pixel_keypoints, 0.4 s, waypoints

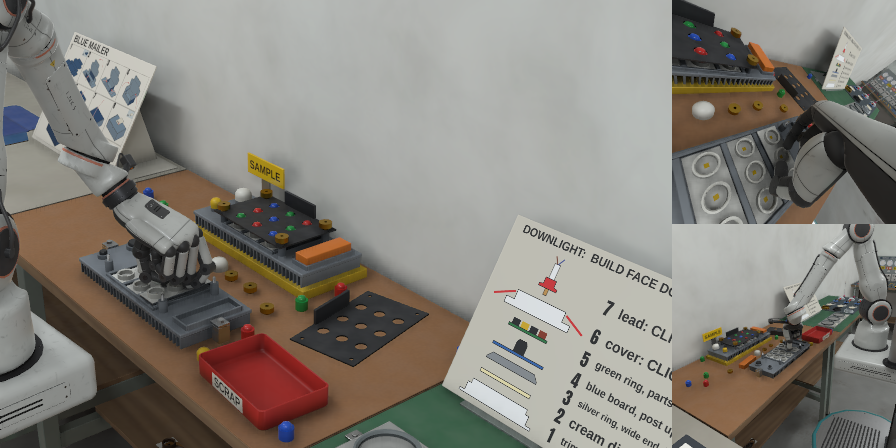R -290 119 1835, 1 91 41, 96 10 -24, 12, tips 25 42 155, 25 88 156, 9 64 89, -14 60 79, -31 59 72. Base. Camera 909, 1 -91 -41

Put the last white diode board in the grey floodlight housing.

R335511502335600501346602502t501516494i502485493m500499500r500500500l501500500 B500500500
